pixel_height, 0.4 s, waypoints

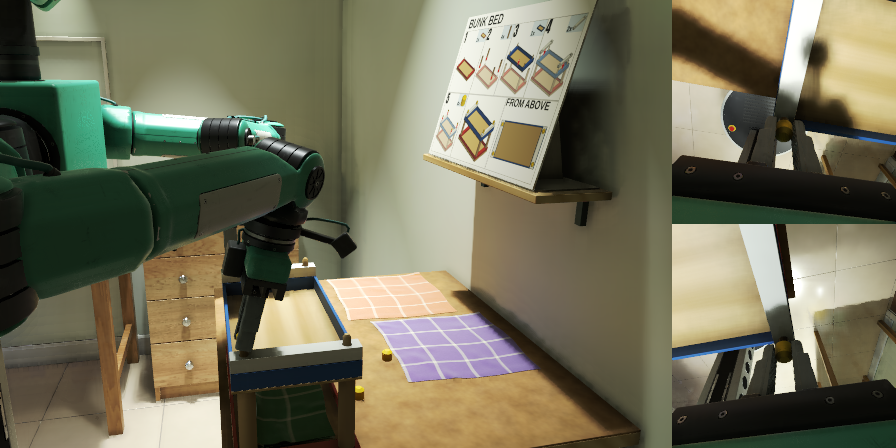R -111 313 625, -25 97 -6, 22 0 -98, 18. L -183 316 929, 1 100 0, 23 0 -97, 18. Base. Camera 518, 0 26 96, 100 0 0

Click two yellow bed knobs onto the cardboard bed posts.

R244339198500500500482 L230260196500500500482
